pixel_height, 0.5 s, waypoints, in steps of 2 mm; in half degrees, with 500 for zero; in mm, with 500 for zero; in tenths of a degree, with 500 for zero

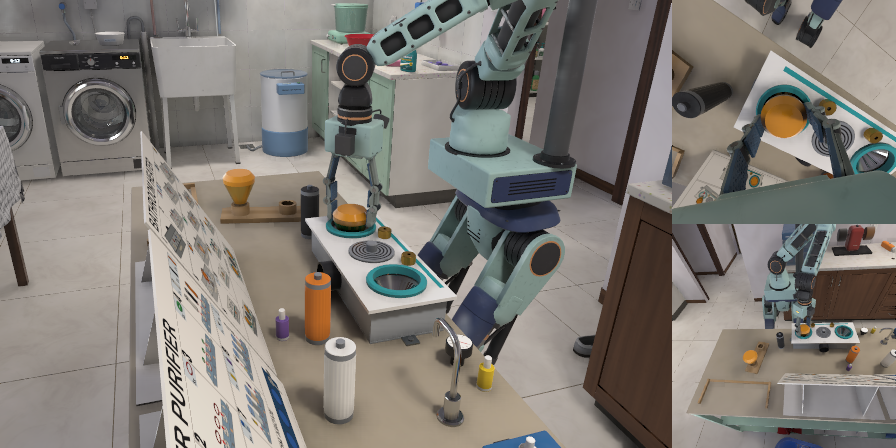R 38 436 1031, 0 100 -1, 90 0 -44, 70. Base. Camera 1361, 1 41 91, 100 -2 0

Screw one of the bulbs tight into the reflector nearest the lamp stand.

R351211463500500500510 B500500500
